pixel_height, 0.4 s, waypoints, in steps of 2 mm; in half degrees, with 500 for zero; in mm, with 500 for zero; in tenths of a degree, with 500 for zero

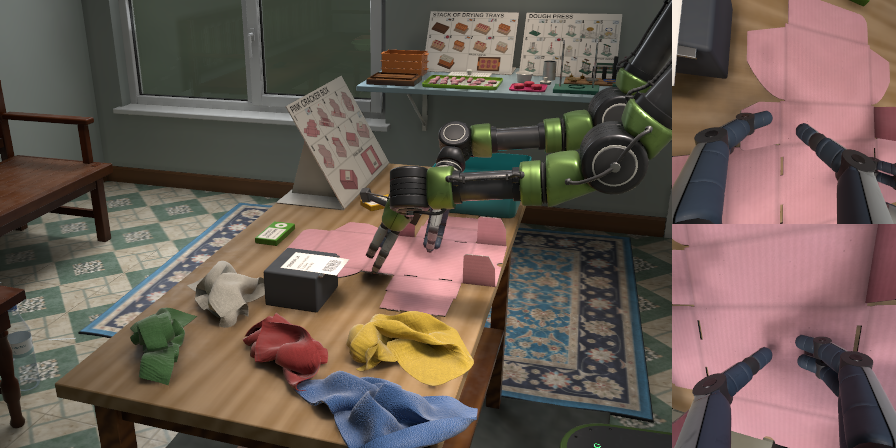R 197 661 1538, -21 96 -18, 20 22 95, 26, tips 0 -22 145, 12 21 147, -12 22 145. L 77 620 1422, -32 87 37, 37 -25 90, 40, tips 0 22 145, 12 -21 147, -12 -50 149. Base. Camera 1466, -1 37 93, 100 2 0

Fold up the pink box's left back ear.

R428244400499500503513t500500500i500501499m500525507 L385254403502500499475t500500500i500500500m500550489 B500500498
